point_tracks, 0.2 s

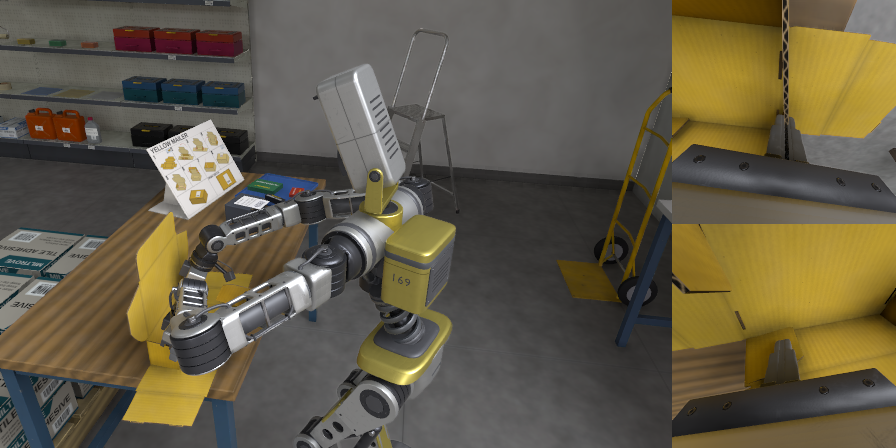R -423 214 1402, -46 83 31, 8 38 -92, 0. L -392 319 1223, -34 79 51, -21 46 -86, 2. Base. Camera 1723, 3 -88 -48
0: (199.9, 264.7, 1.365)
1: (184.7, 297.5, 1.411)
2: (183.2, 301.3, 1.393)
10: (183.5, 319.3, 1.162)
11: (172.1, 356.6, 1.213)
12: (176.5, 350.5, 1.232)
base: (0.000, 0.000, 0.000)

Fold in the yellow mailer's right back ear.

0: (203.7, 261.4, 1.359)
1: (188.1, 293.3, 1.408)
2: (186.4, 297.4, 1.389)
10: (182.1, 322.3, 1.166)
11: (173.0, 359.6, 1.219)
12: (177.0, 354.0, 1.236)
